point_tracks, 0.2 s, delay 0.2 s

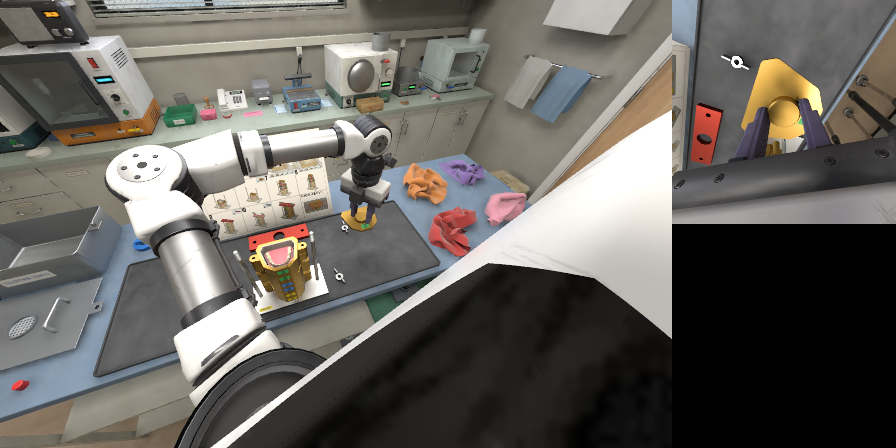R 69 -24 608, 0 67 75, 81 43 -39, 35. Base. Camera 610, 0 -66 -75
0: (364.6, 178.2, 0.519)
1: (351.9, 210.2, 0.619)
2: (369.2, 218.6, 0.598)
base: (0.000, 0.000, 0.000)

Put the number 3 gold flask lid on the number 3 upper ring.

0: (341.4, 157.6, 0.435)
1: (332.8, 199.4, 0.533)
2: (348.2, 206.8, 0.516)
